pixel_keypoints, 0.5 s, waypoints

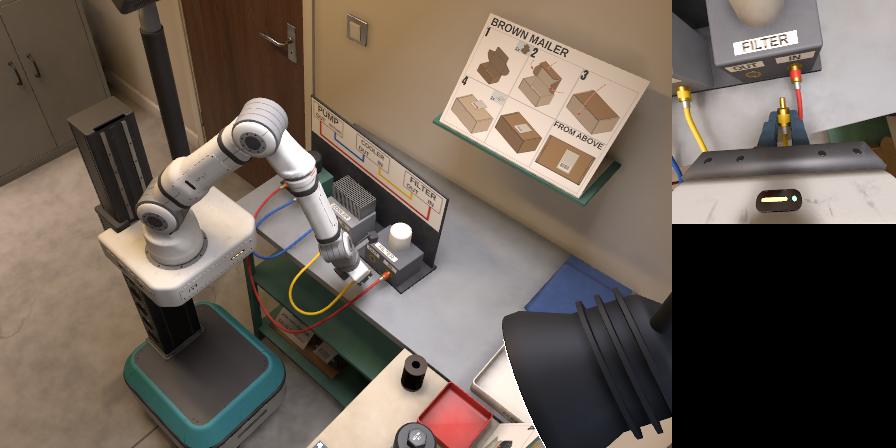R 71 142 1613, 32 39 86, 59 64 -50, 16. Base. Camera 1374, 2 -67 -75

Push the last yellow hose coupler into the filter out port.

R506545532517562528521569533 B500500500
